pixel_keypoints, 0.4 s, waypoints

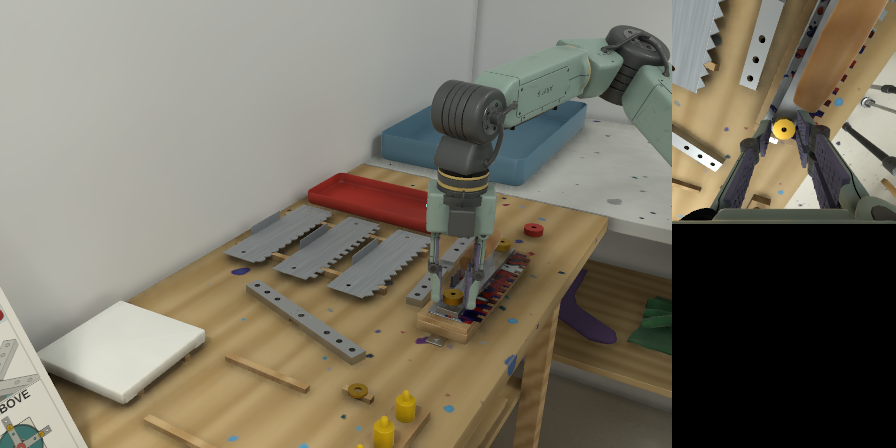R 159 87 956, 0 91 43, 99 5 -11, 32. Base. Camera 1366, 0 -90 -43

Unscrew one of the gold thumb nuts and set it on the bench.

R622473499597588506634600493 B500500500
